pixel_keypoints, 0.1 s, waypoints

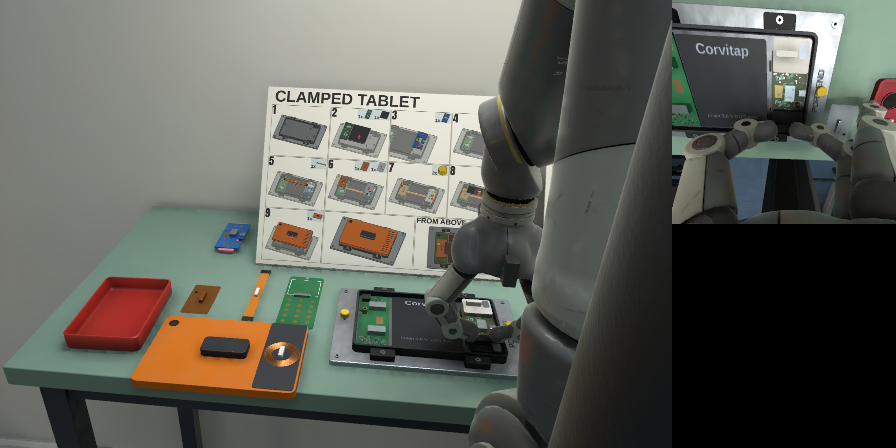R 192 147 696, -2 89 45, 100 6 -7, 14, tips 0 -20 158, 30 106 172, 0 17 161, -30 105 172. Base. Camera 476, 2 -89 -46

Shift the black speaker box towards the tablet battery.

R660547499639665498654667500t500517490i500503498m500473482r500499500 B500500501
